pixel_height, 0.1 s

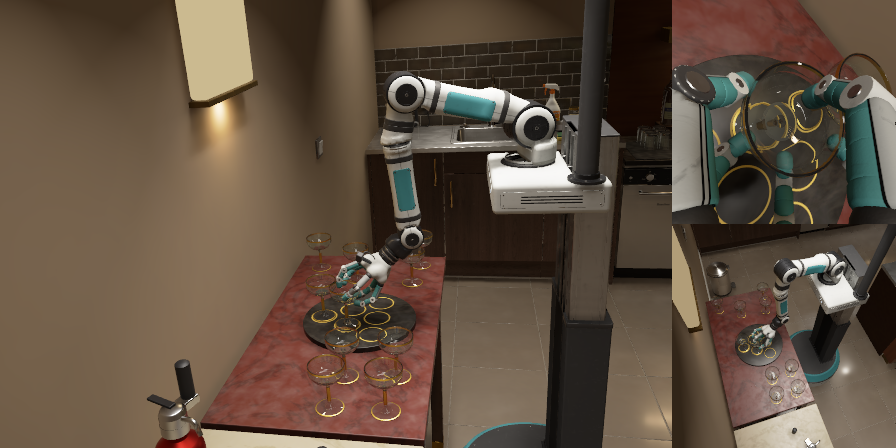R -26 826 1634, -74 67 -1, 19 22 96, 79, tips 0 -51 147, 36 -12 145, 30 44 147, -22 31 145, -36 -12 145. Camera 954, -3 35 94, 100 8 0

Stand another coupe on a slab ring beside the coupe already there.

R349293123500500500483t500512498i498501499m494485496r501499499l502500499
